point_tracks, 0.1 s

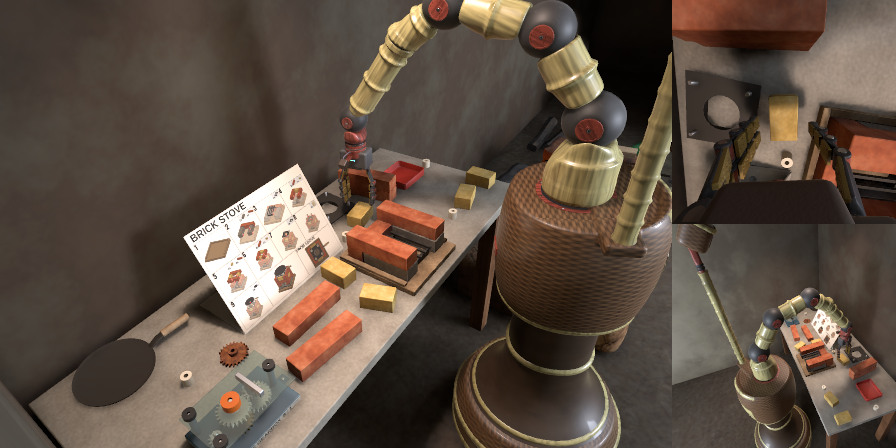R 75 -87 1551, 8 80 59, 89 21 -41, 78. Base. Camera 949, -9 -80 -59
0: (355.8, 164.2, 1.480)
1: (344.4, 193.6, 1.571)
2: (371.7, 199.1, 1.531)
base: (0.000, 0.000, 0.000)

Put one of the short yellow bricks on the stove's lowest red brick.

0: (356.7, 167.1, 1.486)
1: (345.5, 195.9, 1.578)
2: (372.4, 201.8, 1.537)
